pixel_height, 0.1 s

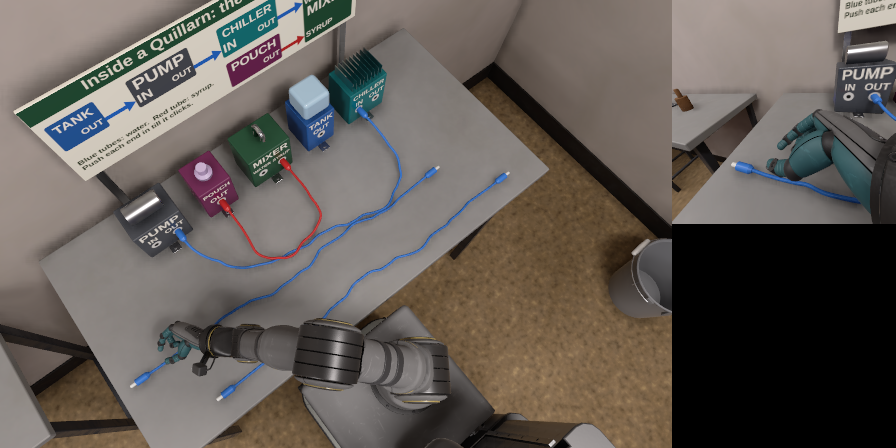R -337 1071 111, -64 61 -47, -59 0 80, 9, tips 13 24 104, 13 55 105, 5 37 62. Base. Camera 1139, 2 94 35, 100 -2 0

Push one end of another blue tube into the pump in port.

R164353068t500500500i500500500m500500500 B500520500
